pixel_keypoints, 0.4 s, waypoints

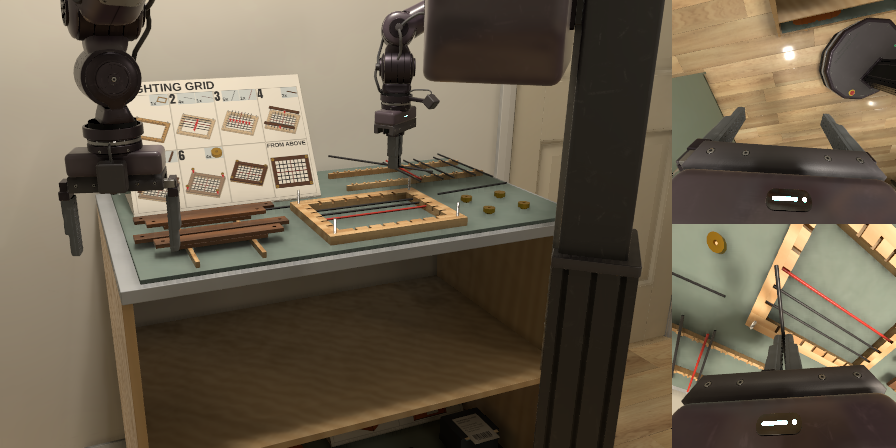R 130 -136 1510, 0 94 33, -54 28 -80, 4. L -266 24 863, 1 95 32, 99 -4 11, 110. Base. Camera 463, 0 -95 -32

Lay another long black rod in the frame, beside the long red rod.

R564337449562420450563423451 L280388500 B500500500
